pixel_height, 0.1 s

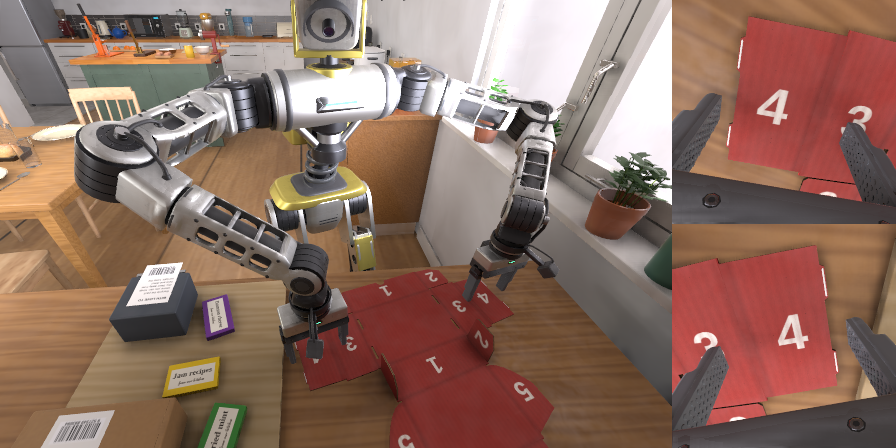R -31 530 329, 5 100 2, -93 6 -35, 90. L 348 531 473, -5 100 -2, -93 -5 -36, 90. Base. Camera 564, 0 59 81, 100 -1 0

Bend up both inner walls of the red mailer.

R318350017500500500500 L481294017500500500500 B500500500
